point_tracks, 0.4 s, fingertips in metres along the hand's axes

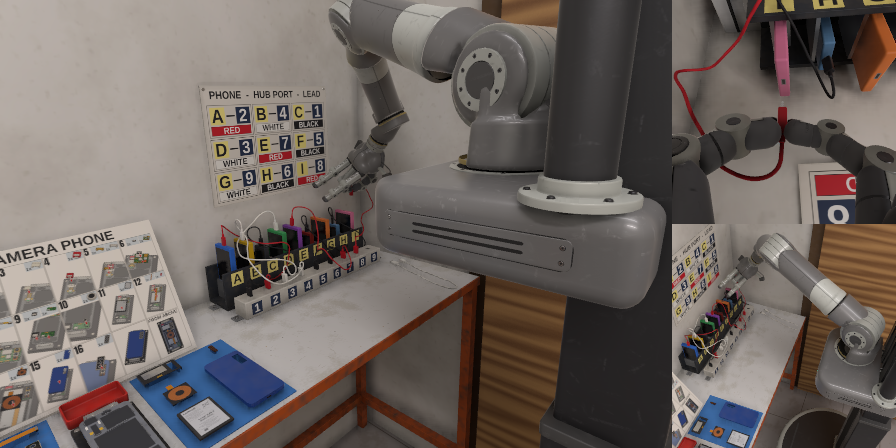R 48 -107 1324, -38 68 63, -77 14 -62, 2, tips 0 -15 156, 30 126 156, 0 10 159, -30 126 155. Base. Camera 1267, -4 -96 -27
0: (365.8, 160.5, 1.249)
1: (352.4, 189.3, 1.331)
2: (347.4, 189.9, 1.318)
3 thumb: (0.000, -0.015, 0.156)
4 index: (0.030, 0.126, 0.156)
5 middle: (0.000, 0.010, 0.159)
6 ring: (-0.030, 0.126, 0.155)
base: (0.000, 0.000, 0.000)

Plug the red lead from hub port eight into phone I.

0: (358.8, 168.5, 1.277)
1: (345.9, 196.2, 1.358)
2: (341.3, 196.9, 1.346)
3 thumb: (0.000, -0.003, 0.150)
5 middle: (0.000, -0.010, 0.146)
6 ring: (-0.030, 0.126, 0.156)
